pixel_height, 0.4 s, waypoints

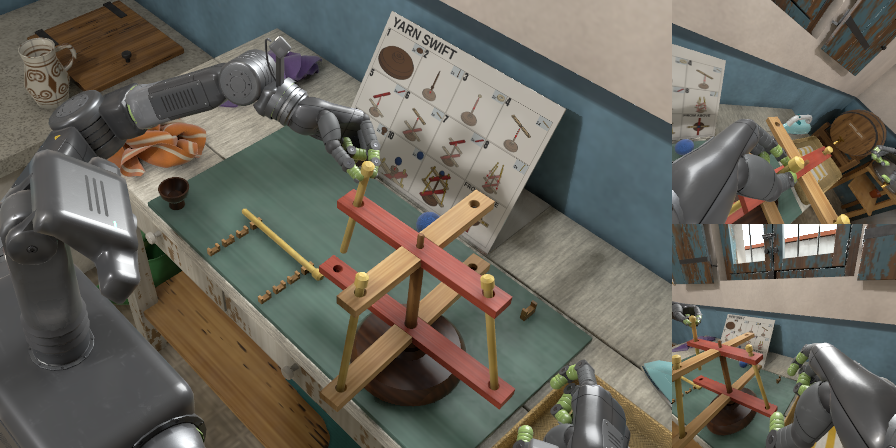R 229 794 475, -38 71 60, 59 -31 75, 33, tips 15 13 110, 15 80 110, 7 43 74, -10 40 66, -21 39 60. L 41 767 835, 35 36 -86, -90 -12 -42, 0, tips 16 -37 125, 17 -58 125, 7 -45 63, -10 -43 56, -22 -42 51. Base. Camera 1119, 0 72 69, 100 0 0

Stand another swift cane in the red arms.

R536405325500499500501t499499500i501500500m500501499r500500499l500499499 L358186318499500500500t502484495i502515494m500501500r500500500l500500500 B500499500
